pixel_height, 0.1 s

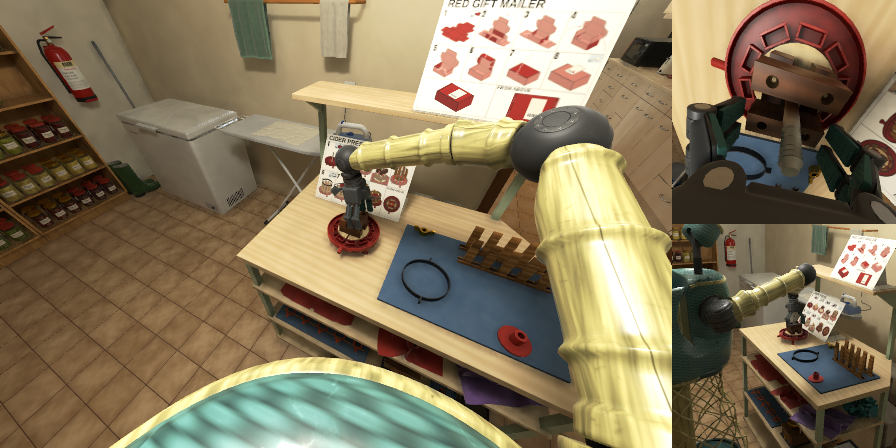R 92 583 637, 23 97 -12, 47 0 88, 98. Base. Camera 711, 0 70 72, 100 0 0

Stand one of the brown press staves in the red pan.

R362212152500500501500 B500500500
